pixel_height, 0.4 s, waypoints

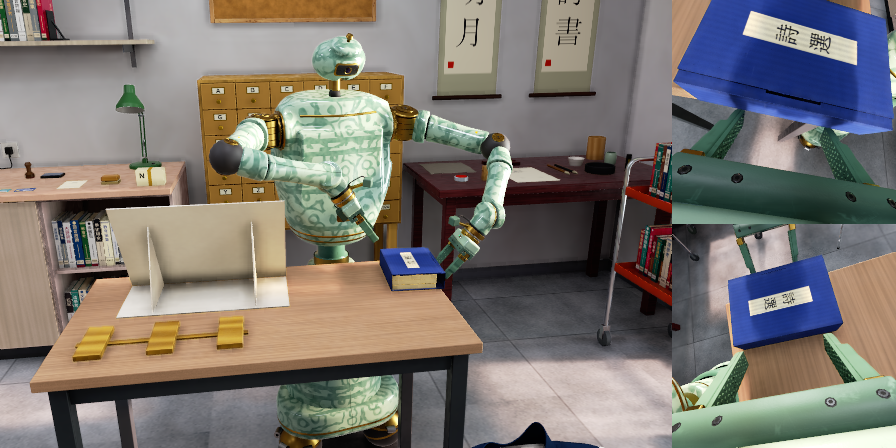R 95 526 1579, 58 81 7, 9 2 -100, 91. L 310 650 1600, -64 76 -5, -9 -1 100, 91. Base. Camera 672, 0 30 95, 100 1 0

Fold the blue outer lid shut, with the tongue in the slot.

R370231146500500500500 L436267022 B500500500
